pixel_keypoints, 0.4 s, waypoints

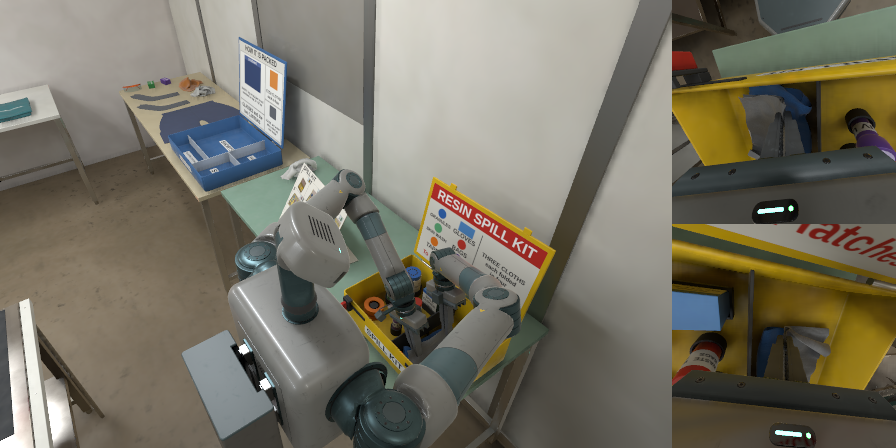R 368 351 1415, 14 92 36, 52 24 -82, 4. L 257 401 1358, 28 86 43, -52 -23 82, 5. Base. Camera 2094, -4 -78 -63

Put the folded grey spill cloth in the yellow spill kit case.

R608610501604652508615661492 L571644500574682507585693492 B500500500
